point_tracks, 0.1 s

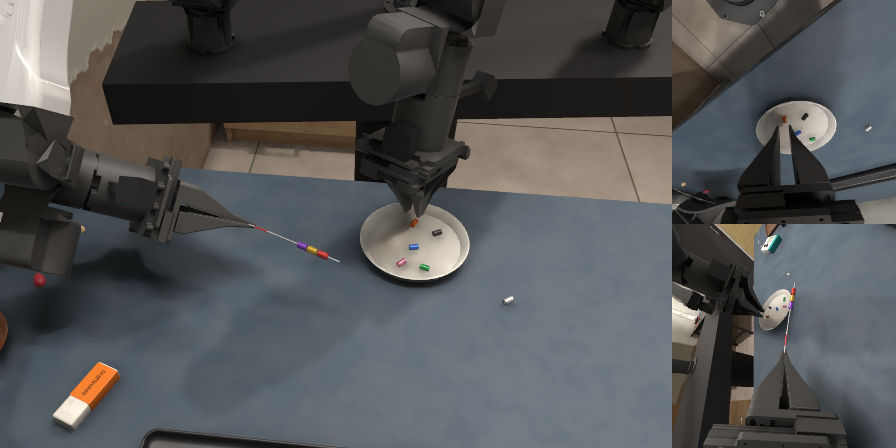R -92 -1 651, 85 23 48, -27 96 3, 0. L 89 -22 726, -17 85 50, 82 40 -41, 13. Camera 525, 1 -72 -70
0: (121.7, 191.3, 0.594)
1: (245.2, 212.0, 0.651)
2: (239.7, 231.3, 0.652)
10: (442.1, 101.8, 0.667)
11: (427.7, 209.3, 0.720)
12: (402.0, 197.7, 0.733)

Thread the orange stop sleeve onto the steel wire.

0: (121.5, 191.3, 0.594)
1: (245.1, 212.0, 0.651)
2: (239.6, 231.3, 0.651)
10: (442.1, 101.7, 0.667)
11: (427.7, 209.3, 0.720)
12: (402.0, 197.7, 0.733)
